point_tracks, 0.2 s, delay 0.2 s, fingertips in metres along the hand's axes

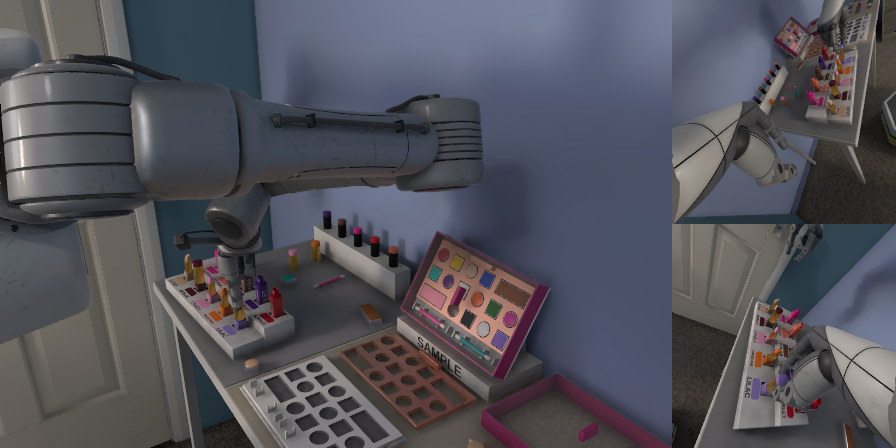R -176 128 1057, 4 92 39, -20 -37 91, 9, tips 16 32 134, 17 66 135, 7 48 68, -11 47 60. L -398 -71 1345, 2 92 39, -98 -5 19, 14, tips 15 -29 135, 17 -73 135, 7 -47 80, -11 -43 71. Camera 614, -3 -92 -39
0: (228.2, 233.4, 1.010)
1: (235.7, 299.7, 1.044)
2: (234.9, 291.8, 1.070)
3 thumb: (0.016, 0.032, 0.134)
4 index: (0.017, 0.066, 0.135)
5 middle: (0.007, 0.048, 0.068)
6 ring: (-0.011, 0.047, 0.060)
10: (149.9, 139.1, 1.298)
11: (150.6, 190.9, 1.348)
12: (164.8, 191.6, 1.342)
13 thumb: (0.015, -0.029, 0.135)
14 index: (0.017, -0.073, 0.135)
15 middle: (0.007, -0.047, 0.080)
16 ring: (-0.011, -0.043, 0.071)

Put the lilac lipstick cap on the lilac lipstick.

0: (228.2, 231.3, 1.009)
1: (235.8, 298.6, 1.039)
2: (234.8, 289.0, 1.071)
3 thumb: (0.016, 0.028, 0.134)
4 index: (0.017, 0.070, 0.135)
5 middle: (0.007, 0.048, 0.069)
6 ring: (-0.011, 0.046, 0.061)
10: (149.9, 139.1, 1.298)
11: (150.6, 190.9, 1.348)
12: (164.8, 191.6, 1.341)
14 index: (0.016, -0.073, 0.135)
